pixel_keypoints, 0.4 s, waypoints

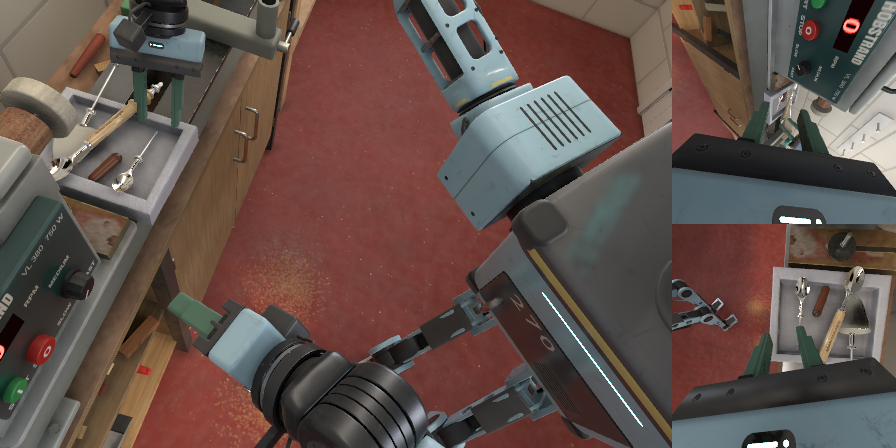R -255 -159 655, -23 77 59, -96 -9 -25, 34. L -137 94 450, -75 -25 61, -36 -62 -69, 40. Camera 798, 22 -45 -87

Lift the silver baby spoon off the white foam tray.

R316209532330340517294324530 L443722500
